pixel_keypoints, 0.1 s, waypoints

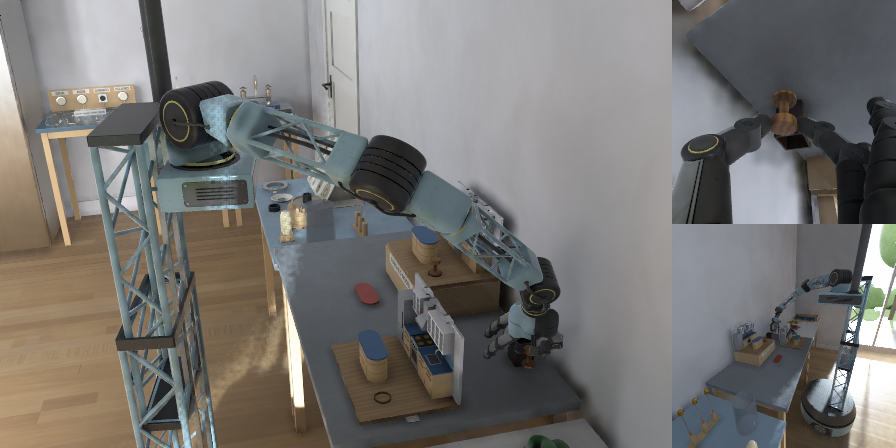R 485 310 1636, 16 66 73, -96 -7 27, 26, tips 0 -26 176, 30 100 174, 0 23 178, -30 103 173. Base. Camera 1046, -3 -92 -40

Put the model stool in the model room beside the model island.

R694627491697669493684667491t500510497i500495501m500485495r500496501 B500500500
